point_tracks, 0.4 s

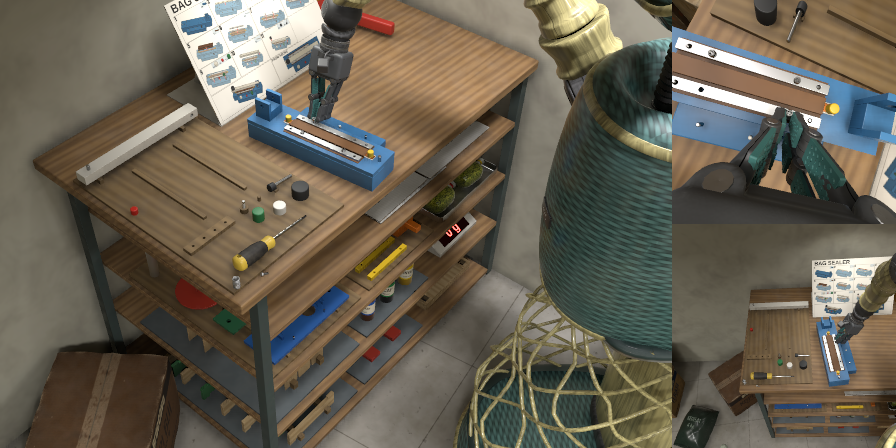R -36 -255 1968, -21 88 43, -83 -39 40, 8. Base. Camera 1276, 0 -71 -70
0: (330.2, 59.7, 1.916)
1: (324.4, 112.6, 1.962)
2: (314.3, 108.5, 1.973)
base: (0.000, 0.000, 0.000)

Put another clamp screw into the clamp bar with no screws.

0: (330.3, 61.0, 1.918)
1: (323.1, 113.3, 1.965)
2: (315.7, 110.2, 1.973)
